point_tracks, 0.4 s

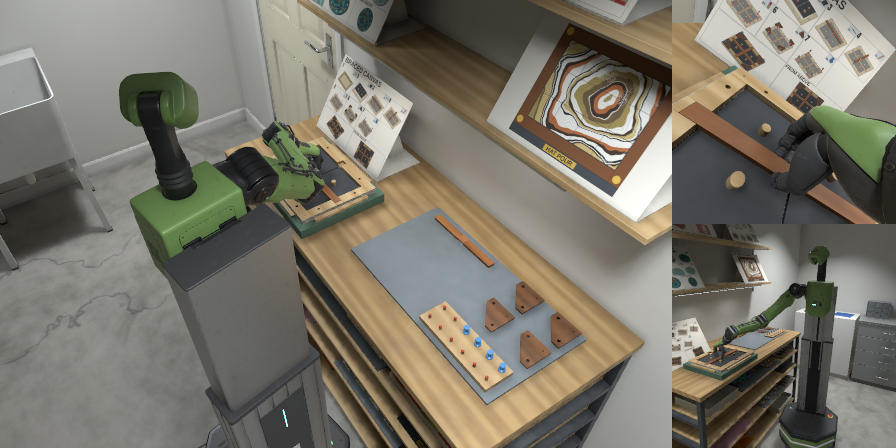R -92 -188 1972, 9 73 68, 86 -40 32, 20, tips 15 28 125, 24 62 125, 6 63 125, -10 43 55. Base. Camera 1294, -6 -72 -70
0: (304.2, 140.0, 1.890)
1: (303.5, 170.8, 1.965)
2: (313.6, 166.6, 1.978)
3: (0.015, 0.028, 0.125)
4: (0.024, 0.062, 0.125)
5: (0.006, 0.063, 0.125)
6: (-0.010, 0.043, 0.055)
base: (0.000, 0.000, 0.000)

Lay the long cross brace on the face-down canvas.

0: (304.2, 140.0, 1.891)
1: (302.2, 171.4, 1.964)
2: (314.9, 166.0, 1.980)
3: (0.015, 0.021, 0.125)
4: (0.024, 0.070, 0.125)
5: (0.006, 0.069, 0.125)
6: (-0.010, 0.043, 0.057)
